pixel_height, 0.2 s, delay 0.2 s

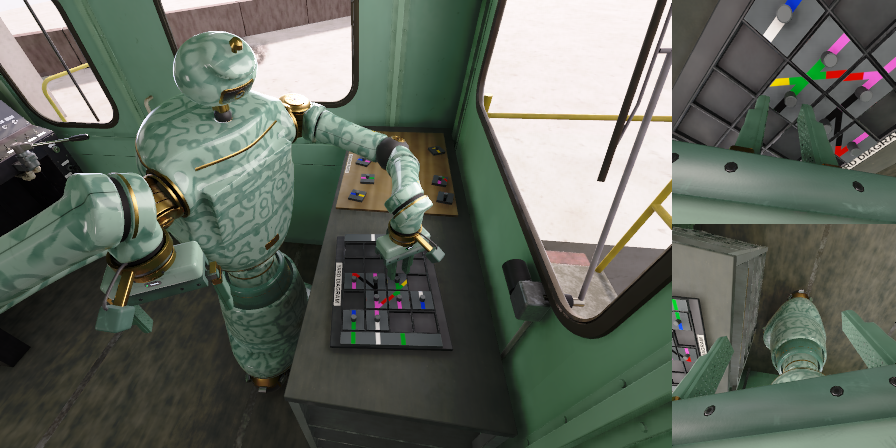R -247 412 249, 0 100 1, -96 1 -28, 110. L 121 610 464, 0 100 -1, -91 -1 -41, 30. Base. Camera 662, -3 69 72, 100 5 0

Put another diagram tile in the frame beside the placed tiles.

R187310251 L401240070500528500500 B500500500
